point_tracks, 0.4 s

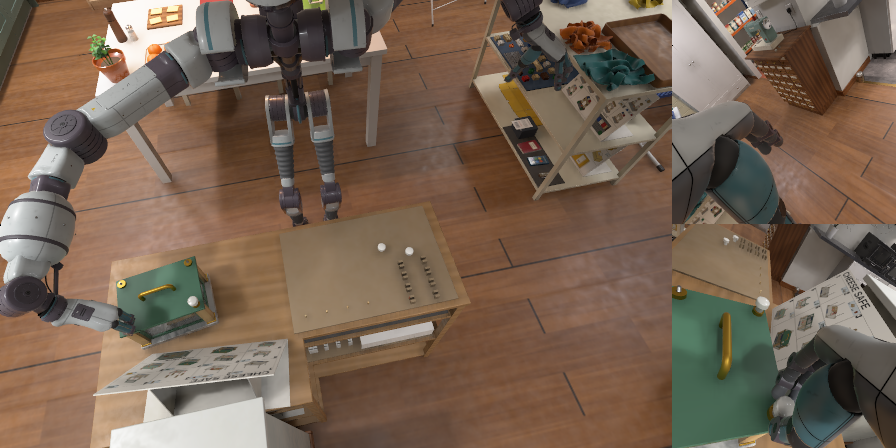R -595 278 1061, 1 50 87, 98 18 -12, 21, tips 21 36 153, 34 76 155, 9 77 155. L 603 -437 1172, 5 51 86, -96 -21 18, 119, tips 22 14 152, 30 -130 154, 6 -130 154. Base. Camera 1210, -4 -52 -86
0: (95.2, 310.9, 0.957)
1: (112.7, 322.4, 1.063)
2: (126.0, 325.5, 1.058)
3: (0.021, 0.036, 0.153)
4: (0.034, 0.076, 0.155)
5: (0.009, 0.077, 0.155)
10: (550.0, 43.5, 1.069)
11: (509.2, 76.3, 1.184)
12: (557.3, 82.8, 1.159)
13: (0.022, 0.014, 0.152)
14: (0.030, -0.130, 0.154)
15: (0.006, -0.130, 0.154)
base: (0.000, 0.000, 0.000)

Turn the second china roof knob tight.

0: (94.3, 310.4, 0.956)
1: (117.4, 320.9, 1.064)
2: (120.9, 327.4, 1.054)
3: (0.022, 0.048, 0.150)
4: (0.033, 0.069, 0.153)
5: (0.009, 0.068, 0.152)
10: (550.2, 43.9, 1.068)
11: (509.5, 76.6, 1.184)
12: (557.6, 83.1, 1.159)
